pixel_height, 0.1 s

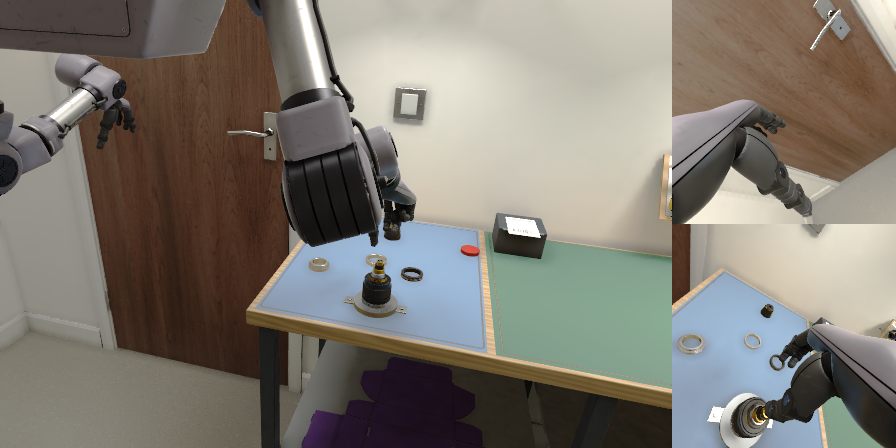R 114 391 859, 0 100 0, 51 0 86, 59, tips 14 9 124, 24 84 125, 5 84 125, -11 40 66, -27 38 59. L -550 292 1170, -25 94 24, -23 18 -96, 96, tips 15 12 123, 26 -105 124, 5 -106 125, -16 -106 122, -40 -102 103. Base. Camera 544, 2 40 92, 100 -5 0

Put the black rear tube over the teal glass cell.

R381233152500500500501t500500500i500500500m500501500r500500500l500500500 L114135252500500500500 B499500500
